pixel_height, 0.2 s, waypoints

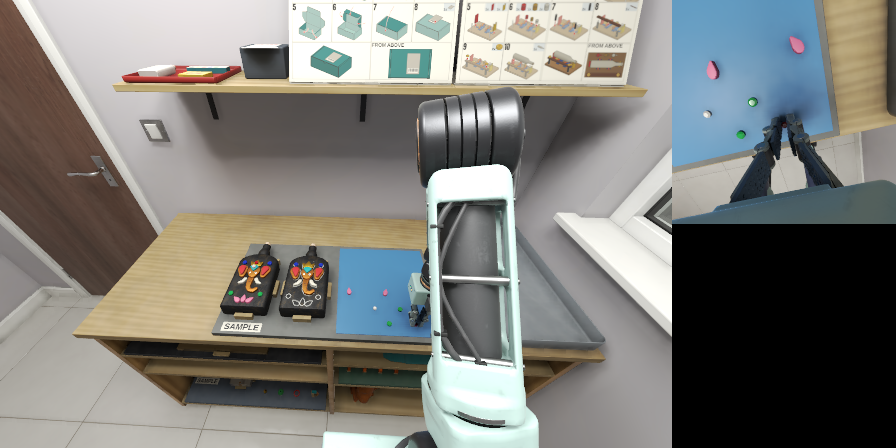R 241 689 384, -1 100 0, 100 1 -4, 11. Base. Camera 733, 0 64 77, 100 0 0

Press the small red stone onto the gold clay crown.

R413315056500500500497
